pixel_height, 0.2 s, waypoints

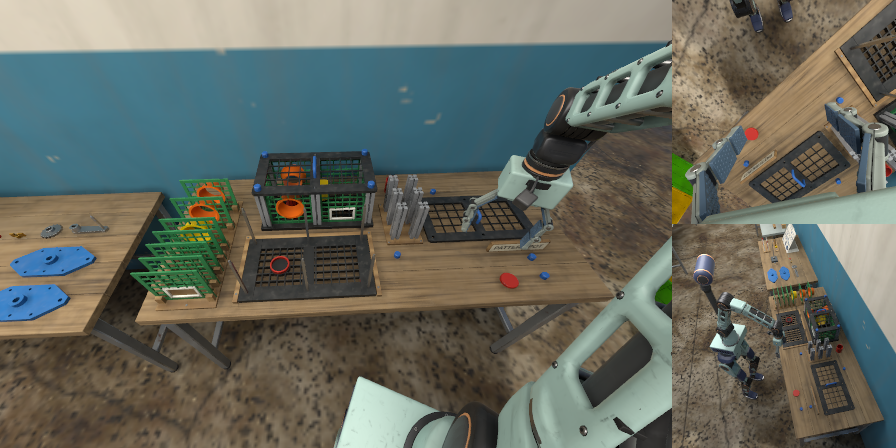R 362 468 378, 0 100 0, -92 0 40, 113. Base. Head 22 49. Camera 819, 0 75 66, 100 0 0

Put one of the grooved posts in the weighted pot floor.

R503245312500505500467
